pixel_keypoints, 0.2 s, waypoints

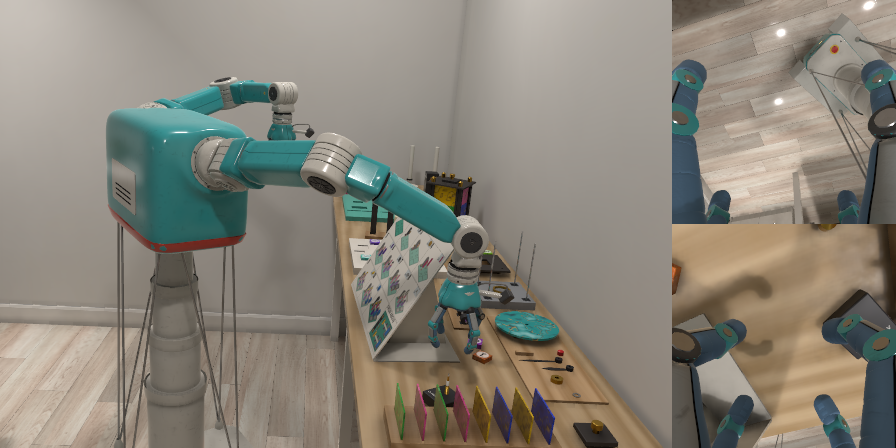R 235 228 1250, -6 95 30, -89 9 -44, 72, tips 0 -43 123, 43 0 123, 0 43 123, -43 0 123. L -168 -180 1908, -6 95 29, 51 28 -81, 126, tips 0 73 123, 73 0 123, 0 -73 123, -73 0 123. Base. Camera 665, 6 -96 -29

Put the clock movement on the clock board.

R621586485635663488592677483t500490500i510500500m500510500r490500500 L445352500455418500434403500 B500500500
